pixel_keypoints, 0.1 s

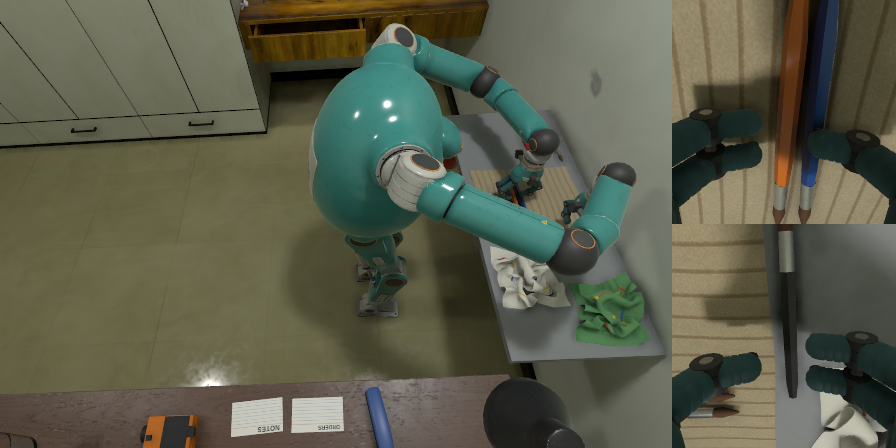R 664 16 1080, 5 53 85, 4 85 -53, 26, tips 0 -22 129, 12 21 131, -12 21 131. L 564 -89 1201, 5 54 84, 100 -6 -2, 27, tips 0 23 129, 12 -21 131, -12 -21 130. Base. Camera 1840, -5 -53 -85

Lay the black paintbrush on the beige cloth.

R752471500728499498732515502t500500500i500500499m500500499 L690419500681456500669457500t500500500i500500500m500500500
